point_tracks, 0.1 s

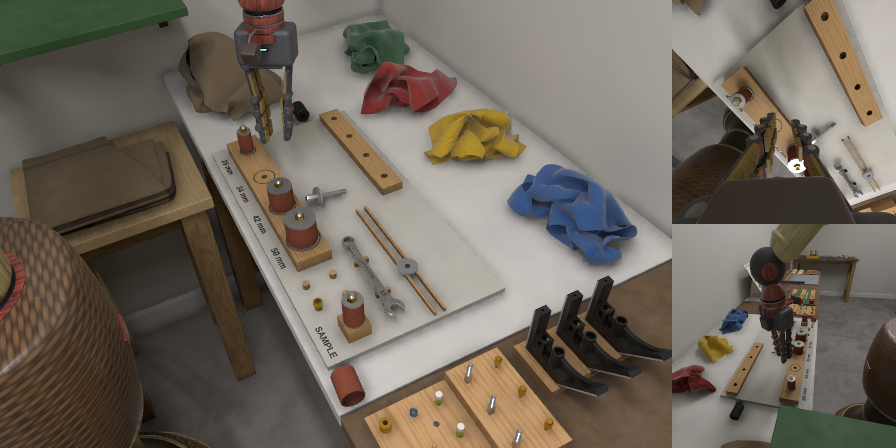R -104 -168 1041, 4 80 60, 99 6 -14, 24. Base. Camera 705, -7 -72 -69
0: (267.9, 60.8, 0.969)
1: (263.0, 126.5, 1.044)
2: (287.9, 127.3, 1.038)
base: (0.000, 0.000, 0.000)

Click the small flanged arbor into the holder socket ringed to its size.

0: (278.5, 65.6, 0.967)
1: (272.4, 134.3, 1.033)
2: (297.7, 130.7, 1.041)
